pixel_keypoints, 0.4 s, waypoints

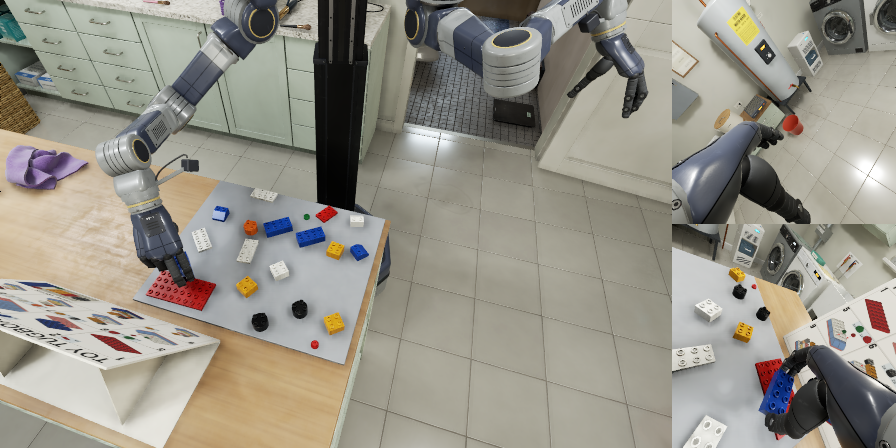R -319 84 759, -2 65 76, 47 67 -57, 58, tips 15 10 125, 24 83 125, 6 83 125, -10 42 56, -22 41 51. L 594 -275 830, -2 65 76, -76 -50 41, 96, tips 15 12 123, 21 -106 124, 4 -106 125, -13 -107 122, -28 -104 102. Base. Camera 702, 2 -65 -76

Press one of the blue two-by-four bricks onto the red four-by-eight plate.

R326511487346548486345587491t502533493i499483498m500484497r500500500l500500500 L794237500 B500500500
